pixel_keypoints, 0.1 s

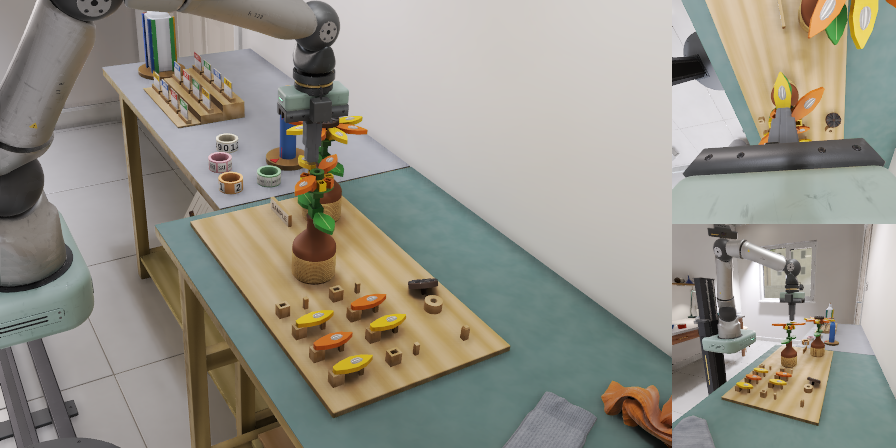R -42 -121 1302, -5 85 52, 92 -16 35, 0. Base. Camera 816, 5 -85 -52

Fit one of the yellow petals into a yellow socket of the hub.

R477302502468401501481399503
